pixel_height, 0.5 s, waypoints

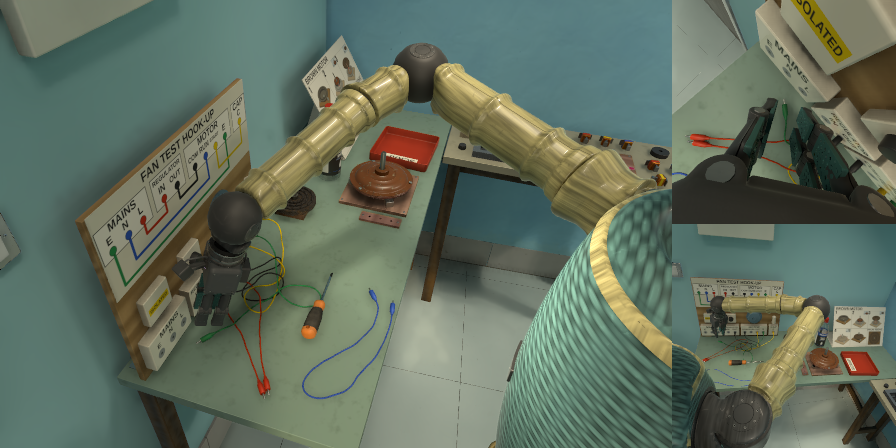R -222 735 610, -31 95 -4, -25 -4 97, 28. Camera 835, 2 65 76, 100 -2 0

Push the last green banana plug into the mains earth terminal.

R201322097514482507500
